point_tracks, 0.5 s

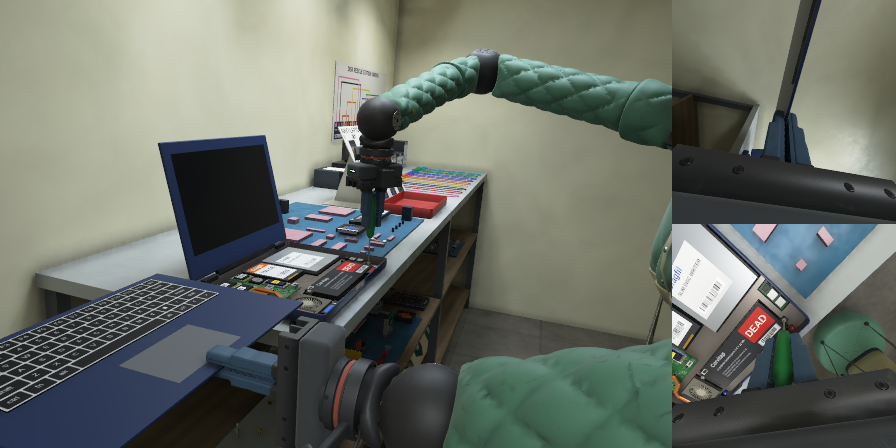R 74 -6 1057, -5 97 24, 83 -9 55, 17. L -113 136 501, -93 -13 35, 5 -97 -23, 3. Base. Camera 343, 6 -97 -23
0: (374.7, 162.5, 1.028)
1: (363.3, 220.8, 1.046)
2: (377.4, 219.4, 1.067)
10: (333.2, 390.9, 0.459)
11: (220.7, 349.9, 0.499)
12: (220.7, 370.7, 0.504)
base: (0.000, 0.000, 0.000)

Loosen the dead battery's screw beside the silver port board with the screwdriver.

0: (373.9, 164.1, 1.029)
1: (371.0, 222.8, 1.047)
2: (369.1, 220.6, 1.067)
10: (333.2, 390.9, 0.459)
11: (220.8, 350.0, 0.499)
12: (220.6, 368.3, 0.503)
